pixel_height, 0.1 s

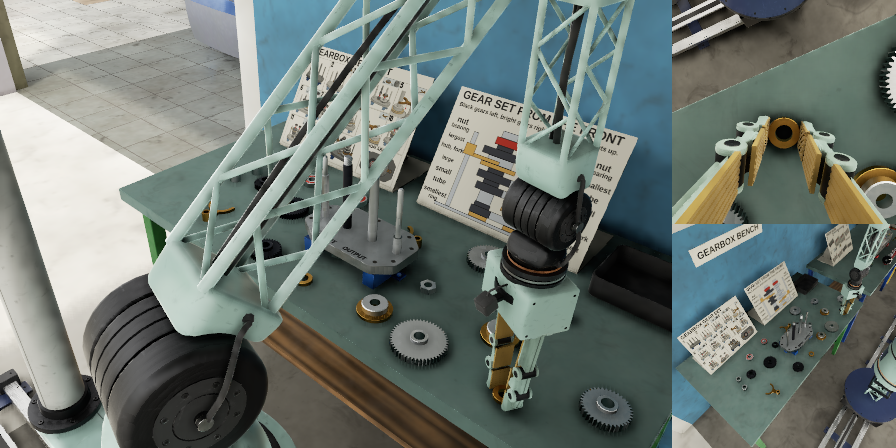R 278 767 681, 0 100 0, -27 0 96, 36. Camera 798, 0 55 83, 100 0 0

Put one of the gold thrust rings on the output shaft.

R502365063500508500491
